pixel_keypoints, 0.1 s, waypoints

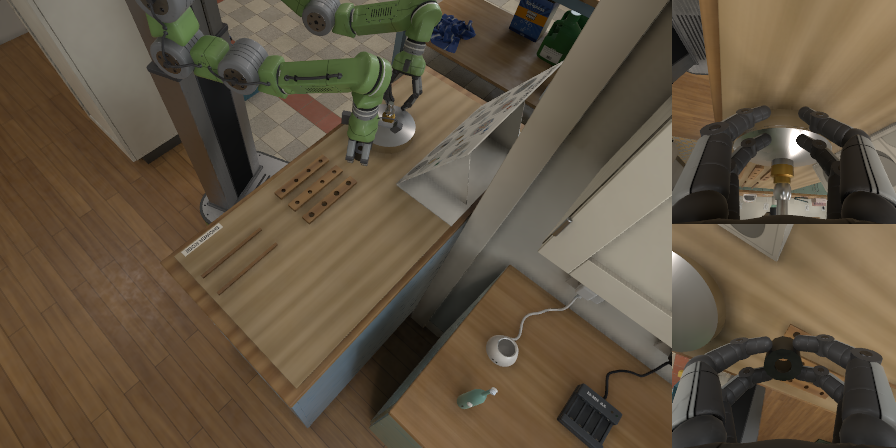R 63 -182 1063, -2 50 87, -24 84 -49, 20, tips 18 -19 131, 18 17 131, -18 17 131, -18 -18 131. L 191 -375 1255, -19 79 59, 91 36 -18, 30, tips 18 23 146, 18 -23 147, -18 -23 146, -18 23 146. Base. Camera 1835, 2 -49 -87

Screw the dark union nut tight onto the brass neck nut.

R544302528539349522538359529t500513492i500479487m500479487r500522487 L571259501566321502554315501t500500500i500500500m500500500r500500501 B500501500
